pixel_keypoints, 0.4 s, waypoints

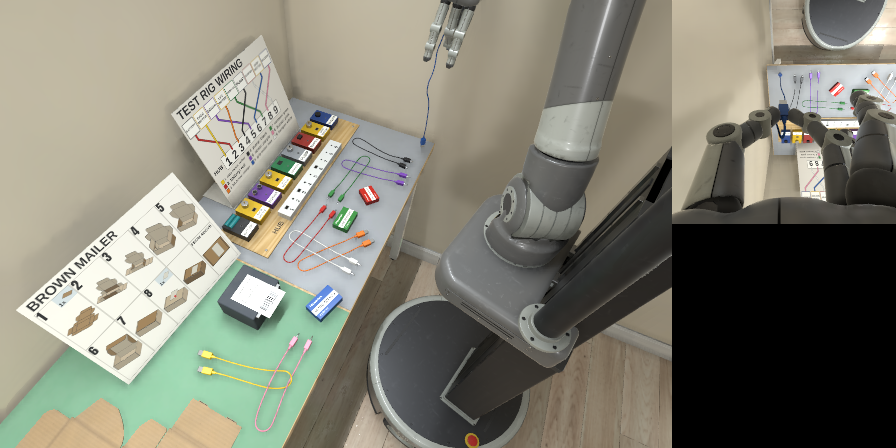R 307 -486 1025, 0 58 81, -50 70 -50, 8, tips 0 -17 176, 30 94 177, 0 15 178, -30 96 176. Base. Camera 1777, 0 -58 -82

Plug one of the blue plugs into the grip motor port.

R627152500616221498614226502t500523489i500500500m500465481r500500499 B500500500
